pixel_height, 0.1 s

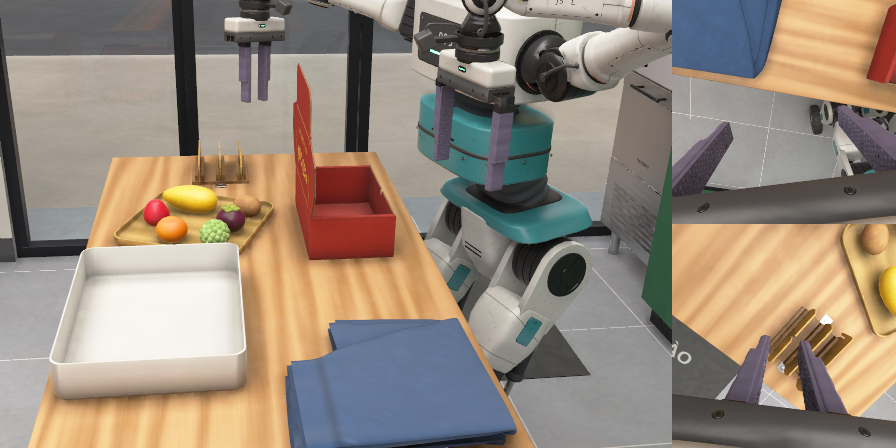R -165 511 1795, -1 99 -11, -74 -9 -66, 34. L 209 443 1198, 0 100 0, -44 0 90, 128. Base. Camera 691, 1 41 91, 100 -3 0

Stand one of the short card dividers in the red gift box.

R251100167502513499500 L466165249
